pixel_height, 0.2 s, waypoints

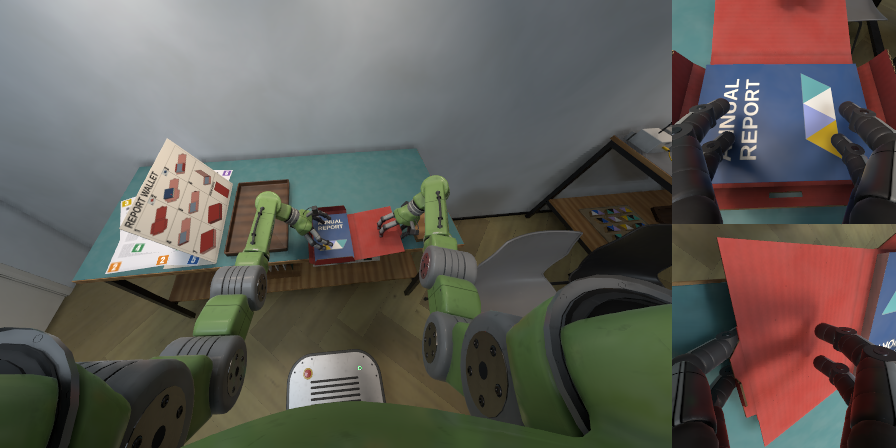R 211 748 482, -41 91 -4, -91 -41 -7, 61, tips 19 -39 147, 18 37 147, -18 39 147, -18 -39 147. L -40 737 475, 71 71 5, 7 0 -100, 104, tips 19 60 147, 18 -60 147, -18 -60 146, -18 59 147. Base. Head -5 55. Camera 780, 0 82 57, 100 0 0

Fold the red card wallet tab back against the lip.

R389229035501501501492t500500499i500495500m500490500r500511500 L325232044500500500504t500503500i500497499m500500501r500498501 B500500500 E500500
